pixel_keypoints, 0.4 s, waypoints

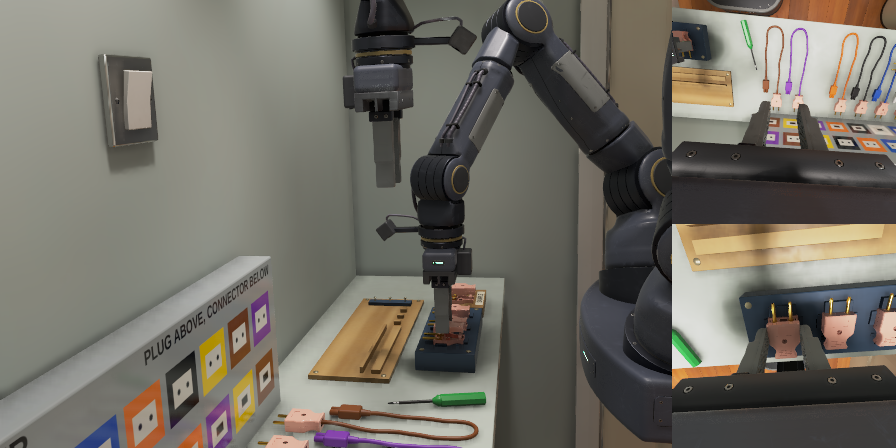R 168 151 1095, 5 98 18, 24 -19 95, 35. L 60 -56 799, 6 98 18, -25 19 -95, 30. Base. Camera 417, -5 -98 -18

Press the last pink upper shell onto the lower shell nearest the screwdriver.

R605536501605652516607646486 L547265500 B500500500
